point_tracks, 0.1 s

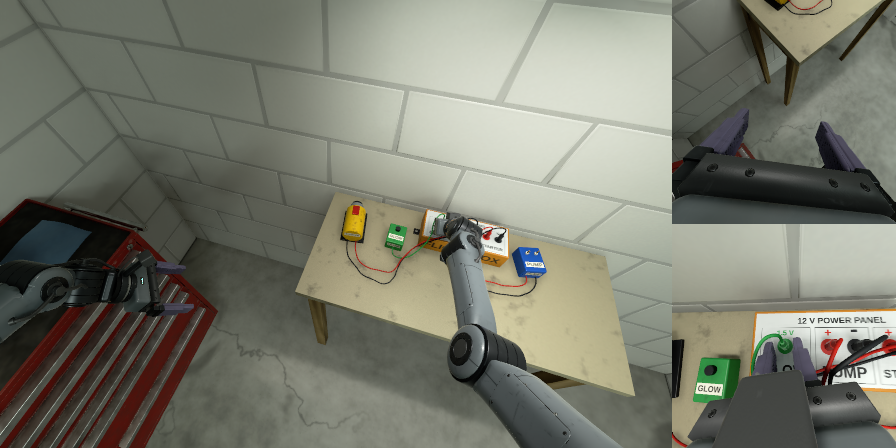R 355 2 991, 9 -10 99, 99 10 -7, 26. L -375 157 726, 48 22 85, 40 80 -44, 94. Base. Camera 920, 0 -56 -83
0: (452.9, 228.0, 0.872)
1: (434.7, 222.9, 0.993)
2: (448.9, 224.3, 0.989)
10: (128.0, 285.5, 0.624)
11: (185.2, 309.3, 0.701)
12: (176.9, 267.1, 0.751)
base: (0.000, 0.000, 0.000)

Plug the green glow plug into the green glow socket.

0: (454.8, 228.8, 0.856)
1: (436.0, 223.5, 0.977)
2: (450.5, 225.0, 0.973)
10: (128.1, 285.6, 0.624)
11: (185.3, 309.3, 0.701)
12: (176.9, 267.2, 0.751)
